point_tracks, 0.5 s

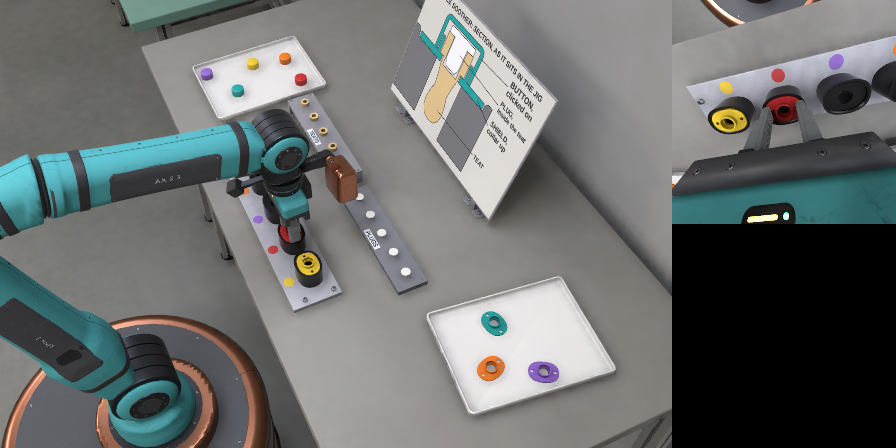R -85 7 1413, 4 63 78, -41 -70 59, 34. Camera 2003, -4 -63 -78
0: (282.9, 183.3, 1.320)
1: (294.7, 236.8, 1.397)
2: (283.8, 216.6, 1.428)

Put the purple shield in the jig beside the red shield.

0: (287.7, 176.1, 1.295)
1: (299.9, 230.8, 1.372)
2: (287.6, 210.8, 1.403)
